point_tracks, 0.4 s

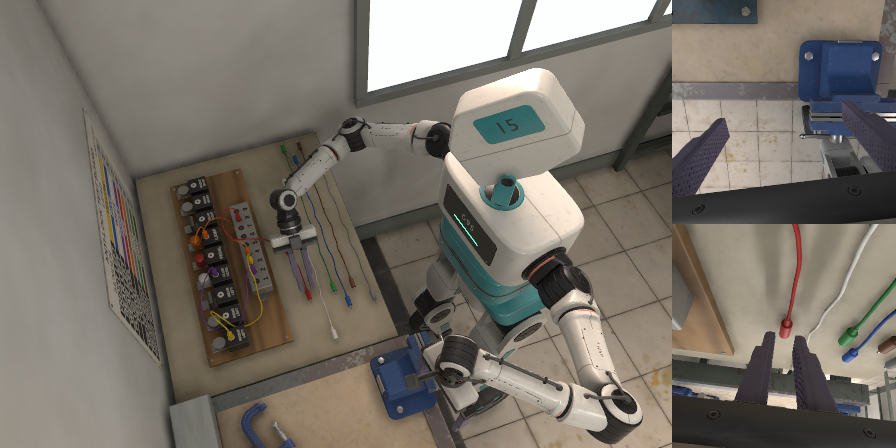R -87 177 1709, 23 94 24, 95 -27 15, 21. L 227 376 1289, 2 53 85, -45 -75 48, 128. Base. Camera 1576, -2 -53 -85
0: (294.7, 245.4, 1.681)
1: (298.3, 286.2, 1.706)
2: (311.8, 282.2, 1.712)
10: (447.0, 378.7, 1.187)
11: (421.6, 366.4, 1.324)
12: (458.3, 426.9, 1.253)
base: (0.000, 0.000, 0.000)

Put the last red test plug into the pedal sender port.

0: (296.3, 252.0, 1.694)
1: (299.7, 292.5, 1.719)
2: (313.1, 288.5, 1.725)
10: (447.0, 378.6, 1.187)
11: (421.6, 366.3, 1.324)
12: (458.3, 426.8, 1.253)
